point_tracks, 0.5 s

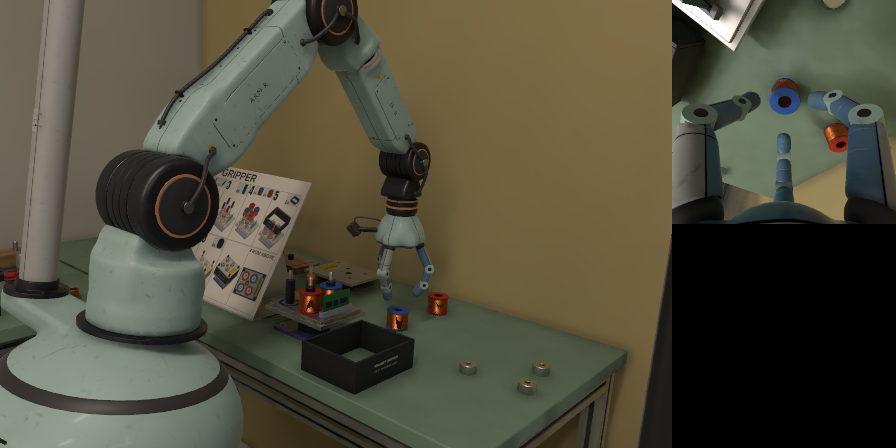R 119 125 1269, -4 98 22, 54 -16 83, 58, tips 0 -37 147, 32 19 146, -32 18 147. Base. Camera 472, 5 -98 -22
0: (399.6, 227.3, 1.243)
1: (386.5, 292.2, 1.237)
2: (405.0, 282.5, 1.301)
3: (0.000, -0.037, 0.147)
4: (0.032, 0.019, 0.146)
5: (-0.032, 0.018, 0.147)
base: (0.000, 0.000, 0.000)

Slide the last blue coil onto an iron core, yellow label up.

0: (399.2, 230.6, 1.243)
1: (385.9, 295.4, 1.238)
2: (404.5, 285.2, 1.302)
4: (0.033, 0.019, 0.146)
